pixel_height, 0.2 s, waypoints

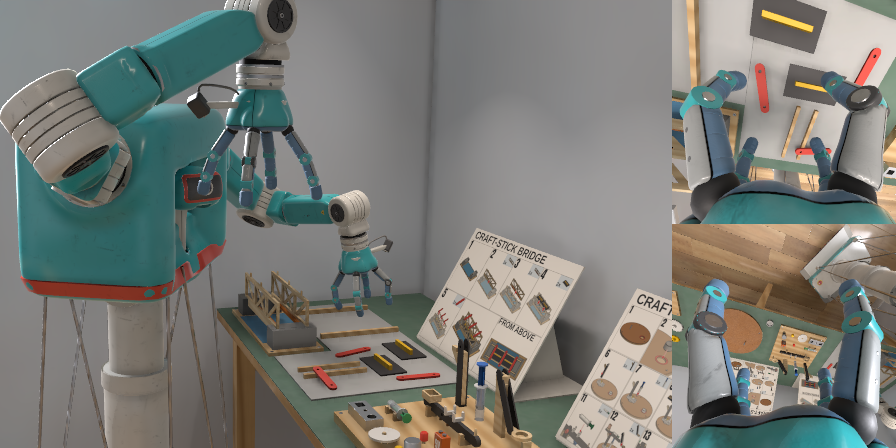R -94 153 1067, 0 100 0, 13 0 99, 126, tips 0 -73 123, 72 0 123, 0 72 123, -72 0 123. L 72 505 1800, 18 98 6, 97 -16 -19, 96, tips 0 55 123, 55 0 123, 0 -55 123, -55 0 123. Base. Camera 633, 0 18 98, 100 -2 0

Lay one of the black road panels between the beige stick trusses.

R258188480 L377329078503581517501t500500500i500500500m500500500r500500500 B500500500
